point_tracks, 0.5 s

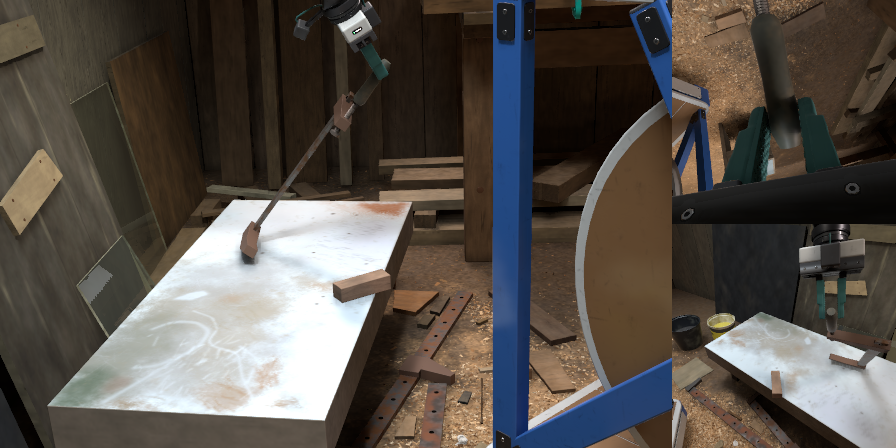R 76 -281 1606, 48 69 53, -20 -51 84, 23. Camera 920, -6 -94 -34
0: (345.6, 12.8, 1.542)
1: (380.2, 71.7, 1.588)
2: (374.6, 63.0, 1.625)

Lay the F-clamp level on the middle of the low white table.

0: (351.0, 4.6, 1.536)
1: (384.9, 61.2, 1.591)
2: (382.1, 57.2, 1.608)
